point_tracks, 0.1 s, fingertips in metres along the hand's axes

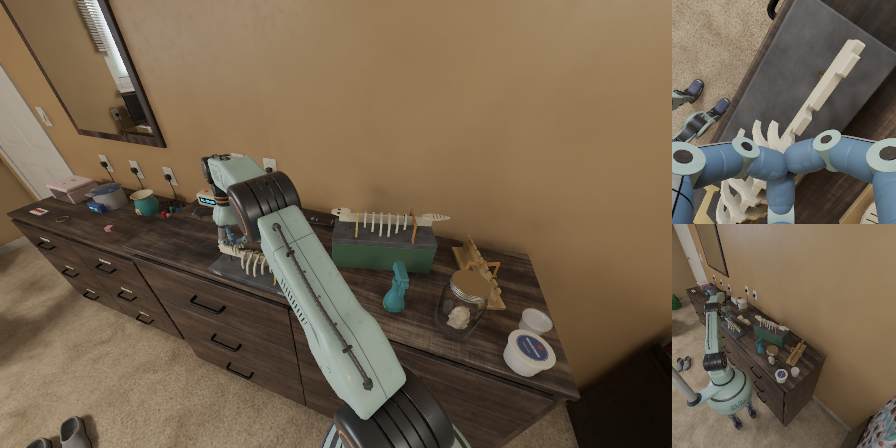R -328 63 816, -2 86 51, 33 -48 81, 2, tips 0 -6 131, 10 3 133, -9 3 133. Base. Head -64 36. Camera 1580, 0 -81 -59
0: (227.5, 209.9, 0.754)
1: (232.7, 244.1, 0.807)
2: (237.1, 240.5, 0.825)
3 thumb: (0.000, -0.006, 0.131)
4 index: (0.010, 0.003, 0.133)
5 middle: (-0.009, 0.003, 0.133)
base: (0.000, 0.000, 0.000)
head: (-1.116, 0.628)

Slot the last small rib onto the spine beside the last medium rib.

0: (228.0, 210.9, 0.757)
1: (233.1, 245.0, 0.810)
2: (237.2, 241.6, 0.826)
3 thumb: (0.000, -0.004, 0.129)
4 index: (0.000, 0.000, 0.126)
5 middle: (0.001, -0.001, 0.126)
